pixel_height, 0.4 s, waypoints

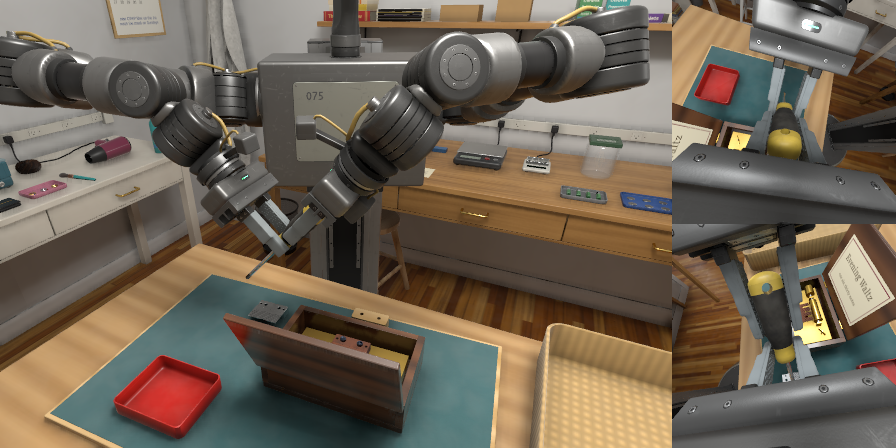R -78 308 531, 65 71 -27, -38 0 -93, 27. L -54 281 521, -61 75 25, 37 -1 93, 33. Camera 488, 0 47 88, 100 1 0

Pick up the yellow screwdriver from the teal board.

R283240180500500500533 L299227207500500500467
